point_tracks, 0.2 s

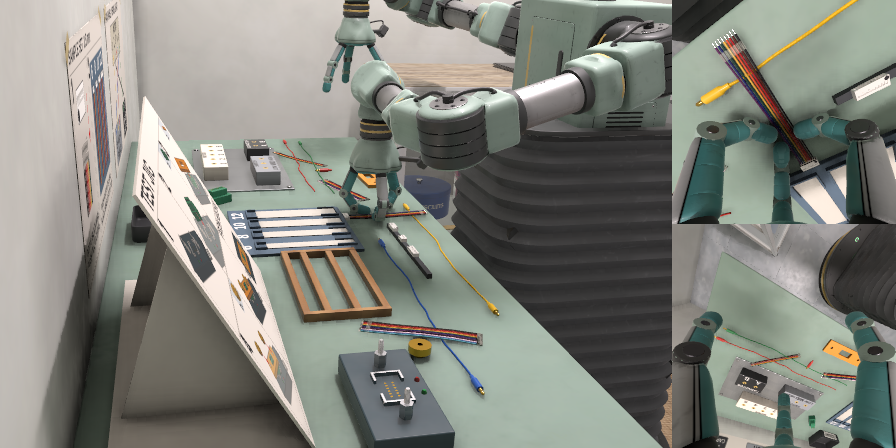R 40 -327 1691, -3 94 35, 21 34 -92, 142, tips 0 -82 147, 71 41 147, -71 41 147. L 69 -11 1337, -2 96 29, 21 29 -93, 18, tips 0 20 131, 12 -10 129, -11 -10 129. Base. Camera 446, 3 -94 -35
0: (354.4, 29.2, 1.649)
1: (344.7, 76.8, 1.765)
2: (360.7, 88.5, 1.617)
3: (0.000, -0.082, 0.147)
4: (0.071, 0.041, 0.147)
5: (-0.071, 0.041, 0.147)
10: (374.7, 152.6, 1.302)
11: (375.2, 219.9, 1.320)
12: (369.8, 214.0, 1.355)
13: (0.000, 0.020, 0.131)
14: (0.012, -0.010, 0.129)
15: (-0.011, -0.010, 0.129)
base: (0.000, 0.000, 0.000)

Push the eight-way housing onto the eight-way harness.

0: (354.1, 29.3, 1.649)
1: (344.4, 76.8, 1.765)
2: (360.4, 88.6, 1.616)
10: (371.6, 156.7, 1.303)
11: (370.9, 222.6, 1.327)
12: (367.7, 219.0, 1.349)
13: (0.000, 0.013, 0.128)
14: (0.008, -0.004, 0.127)
15: (-0.008, -0.004, 0.127)
